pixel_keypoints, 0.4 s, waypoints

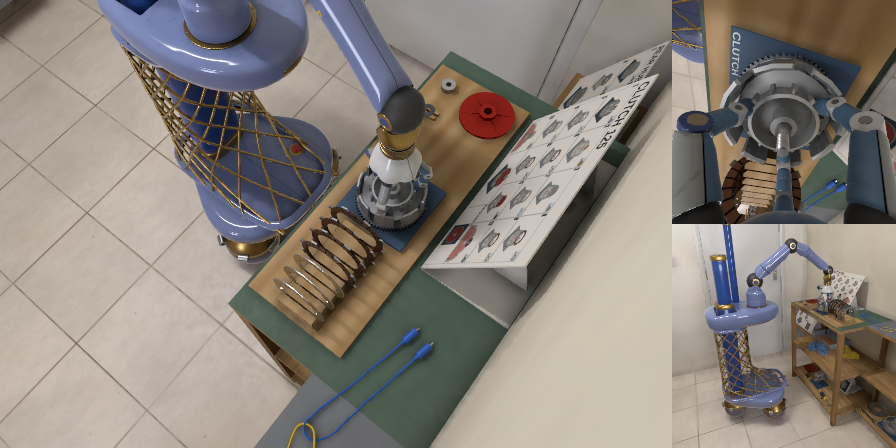R 109 -68 1072, 4 42 91, 60 72 -36, 71, tips 0 -44 146, 38 21 146, -37 21 146. Base. Camera 1838, -5 -41 -91

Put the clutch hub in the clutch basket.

R559397500539420501571472499t500498500i501500501m499501500 B500500500
